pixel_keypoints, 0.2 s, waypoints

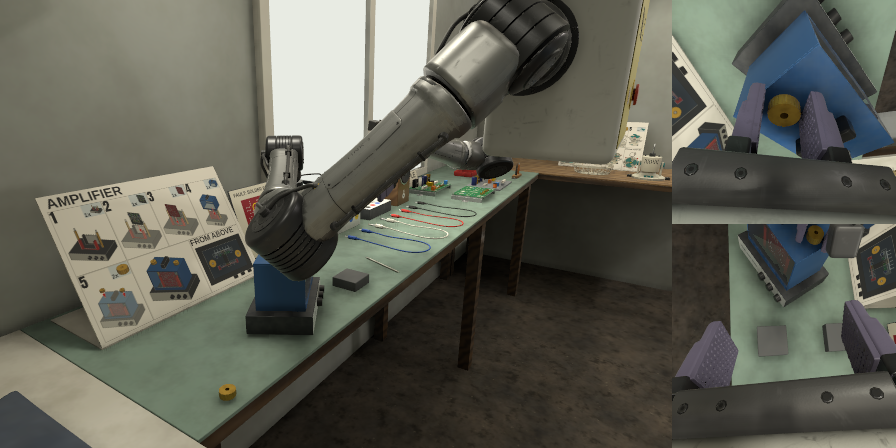R 61 -91 1038, -57 72 -39, -81 -42 40, 94. L -103 21 961, 0 96 30, 56 24 -79, 33. Base. Camera 1209, 0 -96 -29

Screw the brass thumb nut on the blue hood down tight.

R552389500 L449432501461517507443511494 B500500500
